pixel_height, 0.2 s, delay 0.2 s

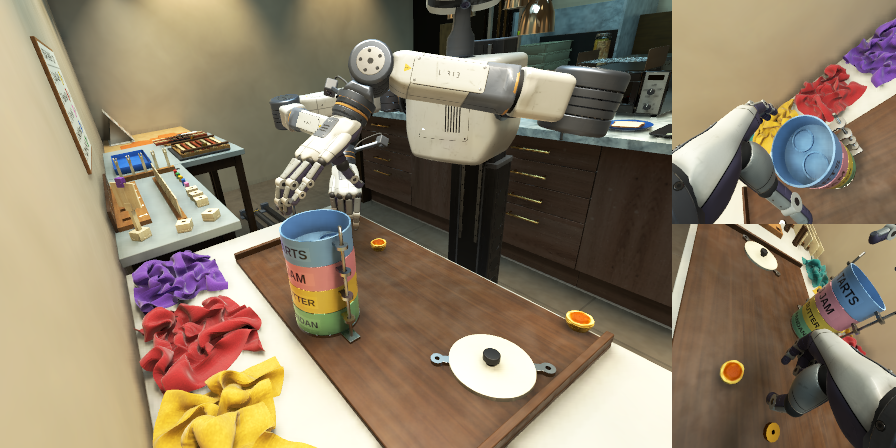R 8 382 806, -1 100 1, 1 1 -100, 30, tips 15 15 124, 15 76 125, 6 44 74, -10 40 66, -21 39 59. L -47 226 573, -2 100 0, 85 2 52, 96, tips 15 30 112, 21 -123 113, 4 -123 114, -12 -124 110, -29 -119 91. Base. Camera 488, -4 43 90, 99 10 0

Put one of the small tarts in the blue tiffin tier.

R372227076499457499502t500499500i500503500m500500500r500501500l500500500 L322197264500500500500t500500500i500500500m500500500r500501500l499499499 B500500500
